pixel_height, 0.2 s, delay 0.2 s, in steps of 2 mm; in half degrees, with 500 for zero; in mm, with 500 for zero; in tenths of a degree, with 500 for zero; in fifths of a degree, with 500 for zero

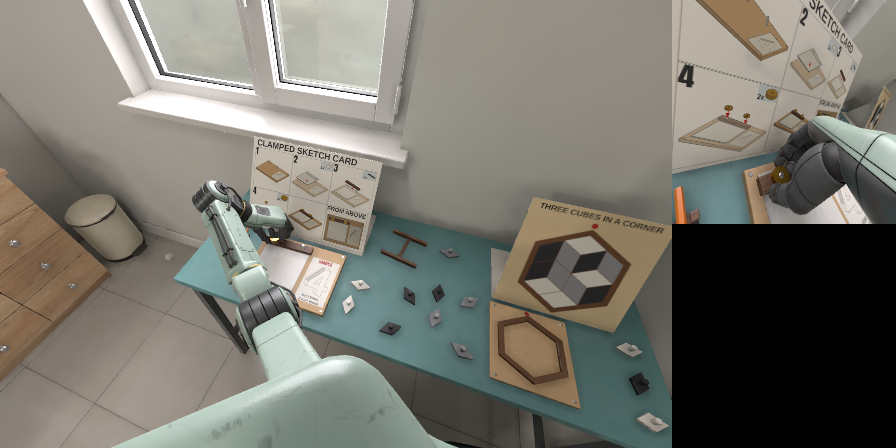R -197 701 576, 0 100 1, 92 0 39, 23, tips 19 33 149, 31 76 150, 9 76 150, -14 50 70. Base. Head 68 48. Camera 1500, 0 74 67, 100 0 0

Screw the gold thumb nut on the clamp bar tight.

R274236399500507500504t501498500i500503500m500503500r500500499 B500500500
